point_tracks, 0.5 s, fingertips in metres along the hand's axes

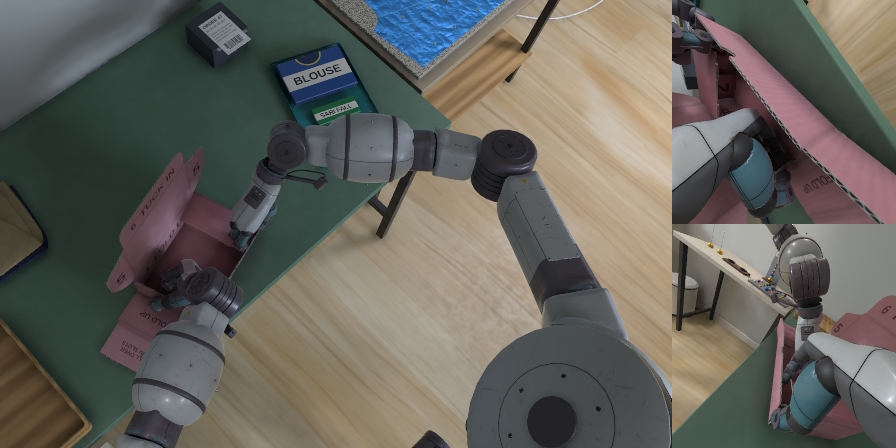R -193 27 1544, -18 47 87, -61 64 -47, 27, tips 19 21 153, 25 83 153, 9 54 86. L -399 155 1518, -85 34 39, -12 62 -78, 1, tips 23 -37 136, 29 -60 131, 9 -56 79. Base. Camera 1509, 11 -39 -91
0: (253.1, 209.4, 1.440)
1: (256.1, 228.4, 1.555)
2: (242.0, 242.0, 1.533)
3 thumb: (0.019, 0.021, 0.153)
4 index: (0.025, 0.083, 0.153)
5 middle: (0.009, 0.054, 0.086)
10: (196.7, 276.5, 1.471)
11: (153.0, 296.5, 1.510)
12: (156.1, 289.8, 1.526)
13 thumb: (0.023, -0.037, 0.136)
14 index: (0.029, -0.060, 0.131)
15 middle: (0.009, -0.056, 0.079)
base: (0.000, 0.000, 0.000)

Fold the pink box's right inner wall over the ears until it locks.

0: (245.8, 215.1, 1.444)
1: (252.3, 230.2, 1.560)
2: (243.1, 239.5, 1.550)
3 thumb: (0.022, 0.033, 0.152)
4 index: (0.023, 0.082, 0.153)
10: (198.8, 279.1, 1.485)
11: (155.2, 298.7, 1.523)
12: (158.1, 292.7, 1.539)
13 thumb: (0.025, -0.052, 0.129)
14 index: (0.029, -0.058, 0.131)
15 middle: (0.009, -0.056, 0.078)
